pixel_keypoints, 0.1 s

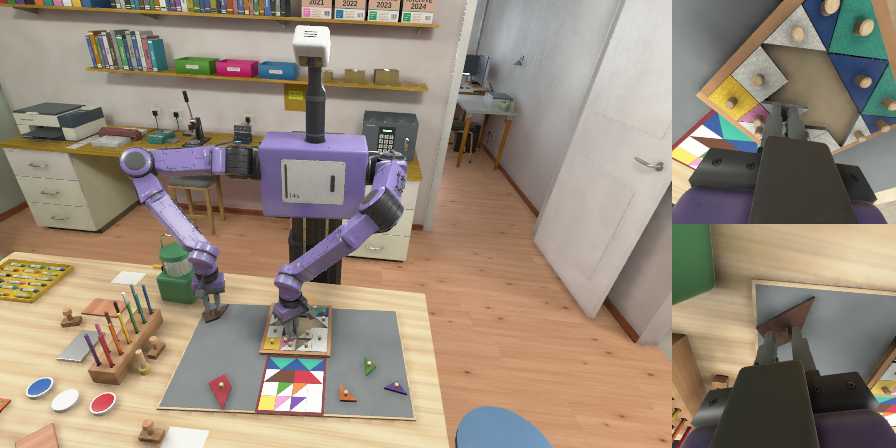R -412 276 1189, -4 86 51, 97 -9 23, 23. L -141 339 1127, -4 86 51, 77 -30 57, 10. Base. Camera 907, 4 -86 -51

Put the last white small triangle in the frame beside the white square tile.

R372579500 L454615500461653504449663497 B500500500
